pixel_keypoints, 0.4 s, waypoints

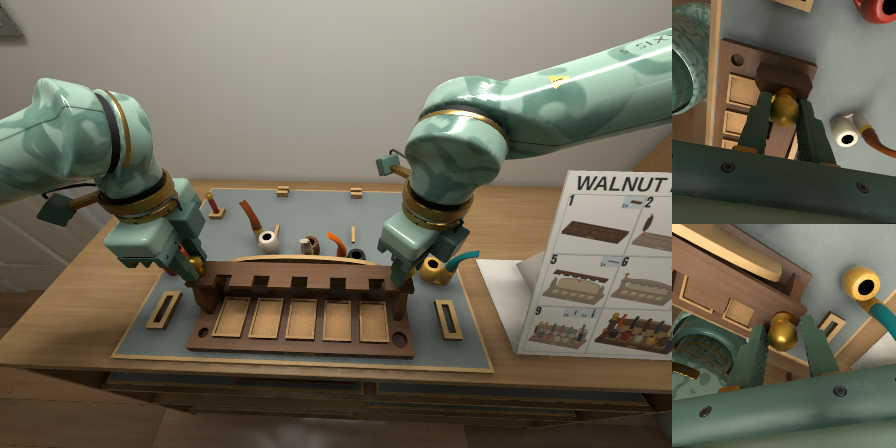R 106 67 367, 0 68 73, 75 -48 45, 32. L -218 61 376, 0 68 73, -1 -73 68, 24. Base. Camera 454, 0 -68 -73

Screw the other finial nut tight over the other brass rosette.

R592478502559581500580550502 L316474507361551483355568527 B500500500
